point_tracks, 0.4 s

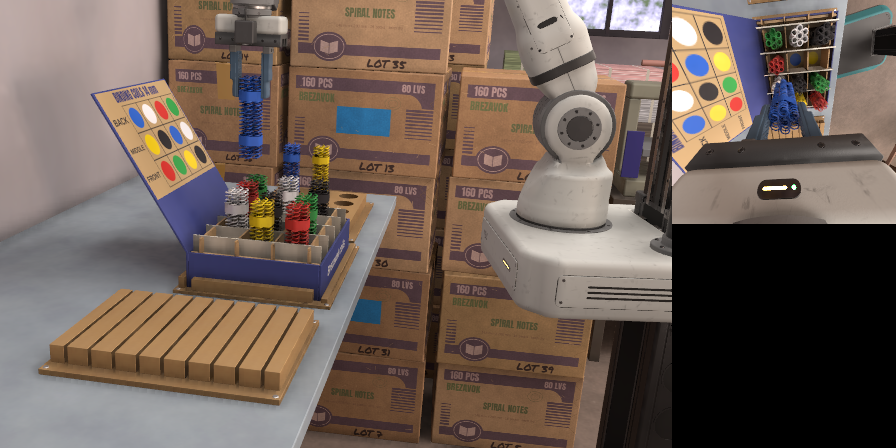R -142 -225 1234, -4 96 28, 98 9 -15, 38. Base. Camera 447, 4 -96 -28
0: (250.9, 14.8, 1.200)
1: (233.5, 88.0, 1.238)
2: (266.9, 90.1, 1.229)
base: (0.000, 0.000, 0.000)

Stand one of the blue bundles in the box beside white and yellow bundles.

0: (226.7, 36.4, 1.141)
1: (210.2, 112.7, 1.179)
2: (242.9, 114.9, 1.170)
